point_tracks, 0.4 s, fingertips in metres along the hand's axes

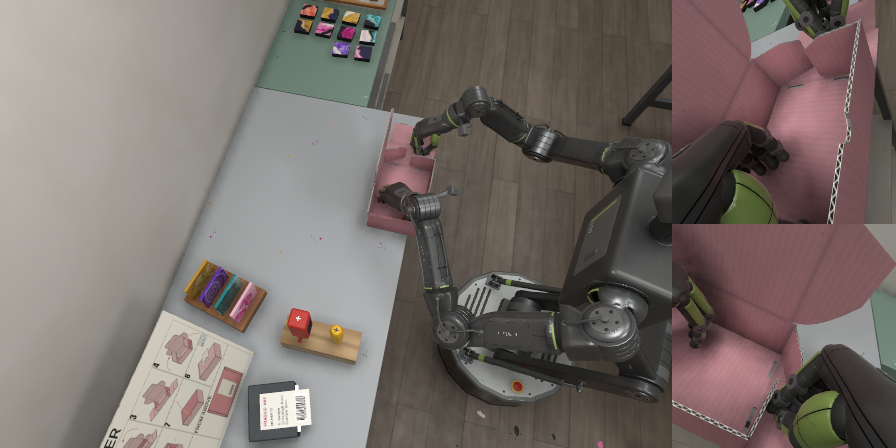R 255 -206 1338, -6 66 74, -97 -22 12, 0, tips 12 46 121, 23 49 125, 3 51 126, -12 51 121, -28 53 109. L 182 -48 1301, 1 43 90, 44 81 -39, 61, tips 15 -8 124, 21 -85 125, 4 -84 125, -13 -85 122, -28 -87 109. Base. Camera 2025, -1 -43 -90
0: (429.1, 120.4, 1.249)
1: (423.8, 154.6, 1.337)
2: (417.2, 153.3, 1.340)
3 thumb: (0.012, 0.046, 0.121)
4 index: (0.023, 0.049, 0.125)
5 middle: (0.003, 0.051, 0.126)
6 ring: (-0.012, 0.051, 0.121)
7 little: (-0.028, 0.053, 0.109)
10: (403.1, 185.8, 1.192)
11: (404.7, 217.8, 1.285)
12: (390.8, 195.5, 1.317)
13 thumb: (0.015, -0.008, 0.124)
14 index: (0.021, -0.085, 0.125)
15 middle: (0.004, -0.084, 0.125)
16 ring: (-0.013, -0.085, 0.122)
17 little: (-0.028, -0.087, 0.109)
base: (0.000, 0.000, 0.000)

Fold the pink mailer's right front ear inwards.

0: (428.0, 134.8, 1.216)
1: (423.1, 165.8, 1.313)
2: (416.3, 164.4, 1.315)
3 thumb: (0.013, 0.045, 0.121)
4 index: (0.023, 0.050, 0.126)
5 middle: (0.003, 0.050, 0.125)
6 ring: (-0.012, 0.050, 0.121)
7 little: (-0.028, 0.051, 0.109)
10: (402.6, 188.3, 1.203)
11: (404.4, 220.0, 1.295)
12: (390.9, 198.1, 1.327)
13 thumb: (0.015, -0.012, 0.124)
14 index: (0.021, -0.084, 0.125)
15 middle: (0.004, -0.089, 0.126)
16 ring: (-0.013, -0.084, 0.122)
17 little: (-0.027, -0.087, 0.110)
